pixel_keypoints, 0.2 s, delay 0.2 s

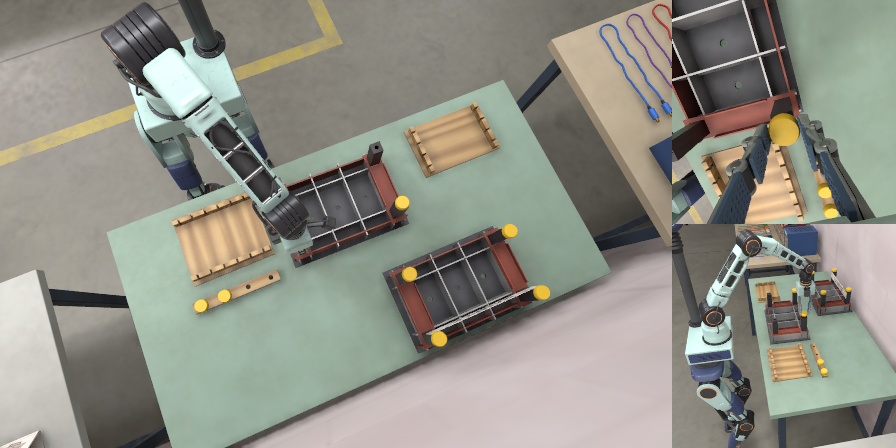R -96 42 1031, -1 22 98, 37 91 -20, 36. Base. Camera 2031, 2 -22 -98

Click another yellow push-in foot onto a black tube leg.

R458511516459512513465538515 B500500500
